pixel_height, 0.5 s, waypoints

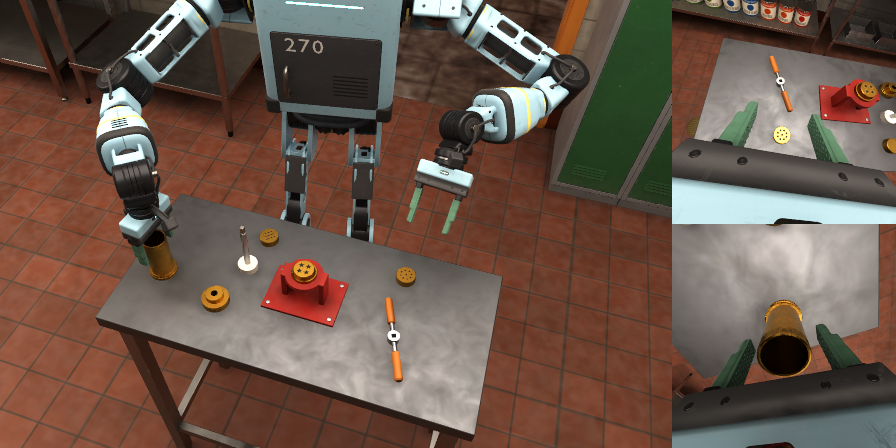R -389 1051 843, -1 100 0, -42 0 -91, 80. L 204 942 822, -31 67 -68, -91 0 41, 66. Base. Camera 1140, 1 76 65, 100 -1 0

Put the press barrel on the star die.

R155245089500500500464 B500500500
